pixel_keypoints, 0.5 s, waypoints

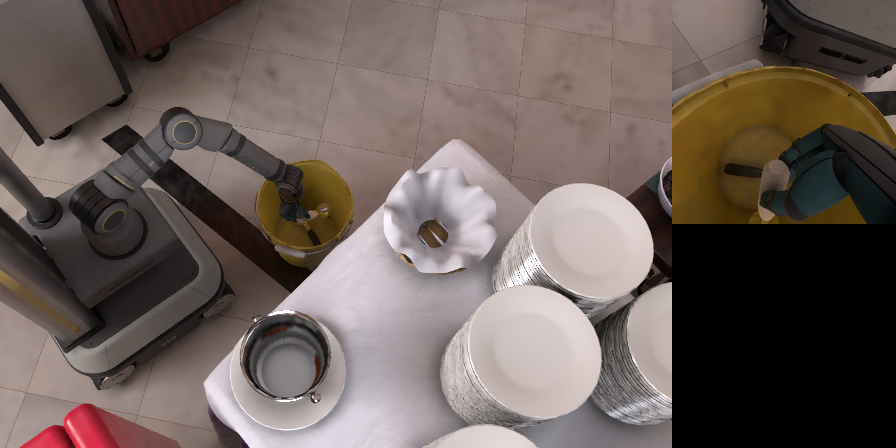R -98 -20 1867, 58 34 74, -81 19 55, 19, tips 12 22 105, 18 55 105, 3 53 105. Camera 1949, 3 -39 -92

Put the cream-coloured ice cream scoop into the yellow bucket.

R441491558469509557463512553t502519494i499488496m501495498
